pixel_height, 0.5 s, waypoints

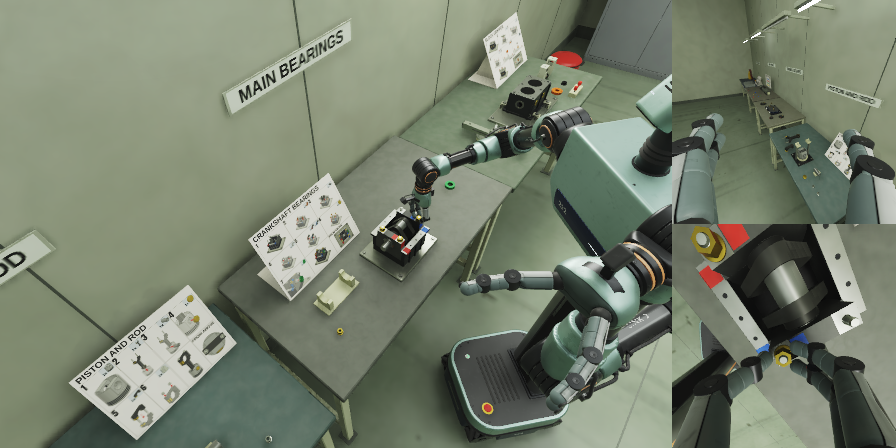R 239 1145 977, 0 100 0, -36 0 93, 18, tips 0 -21 145, 12 15 147, -12 14 147. L 172 436 188, -90 17 -40, -40 6 92, 126, tips 0 75 145, 12 -74 147, -12 -74 147. Base. Camera 1315, -5 77 64, 100 7 0

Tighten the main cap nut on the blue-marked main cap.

R418216170500503500495t500500500i500491500m500498500 L511335878 B500499500
